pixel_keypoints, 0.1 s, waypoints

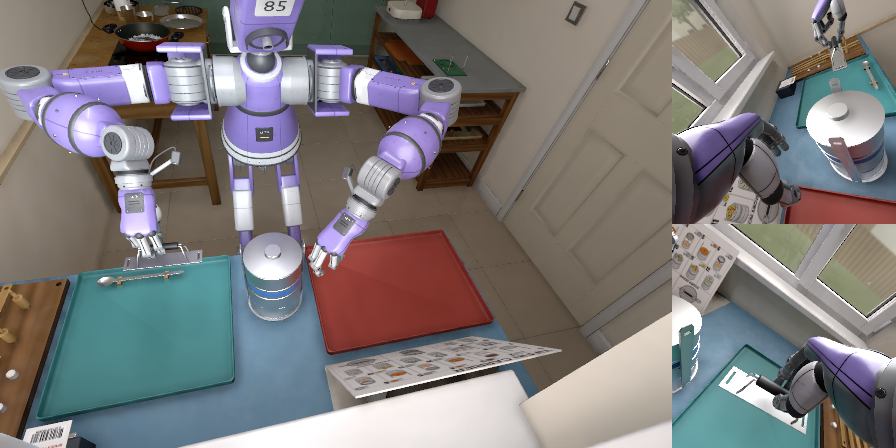R -390 49 758, -10 67 73, 22 73 -65, 11, tips 15 33 124, 24 58 126, 6 59 125, -10 42 56. L -14 81 788, -10 68 73, 68 -48 55, 54, tips 15 -12 124, 24 -81 125, 6 -81 126, -10 -40 66. Base. Camera 879, 10 -68 -73

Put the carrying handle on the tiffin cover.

R348445464361503465361514473t502520493i498490496m500492496r500499501 L525526517532568509502585523t500500500i500500500m500500500r500500500 B500500500
